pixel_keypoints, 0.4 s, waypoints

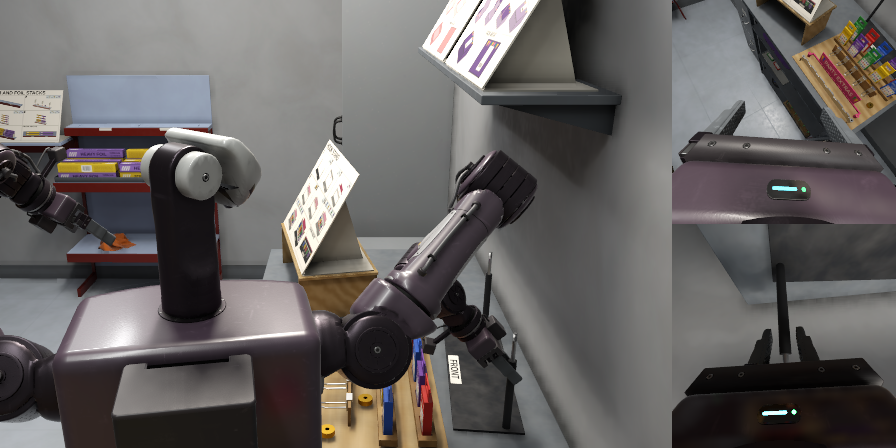R 338 283 1263, 67 70 24, 2 -33 94, 34. L -483 16 1284, 42 49 77, 80 20 -56, 110. Base. Camera 827, 0 -94 -33

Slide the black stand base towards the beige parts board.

R620631483660710482655683486 L208463500 B500500500
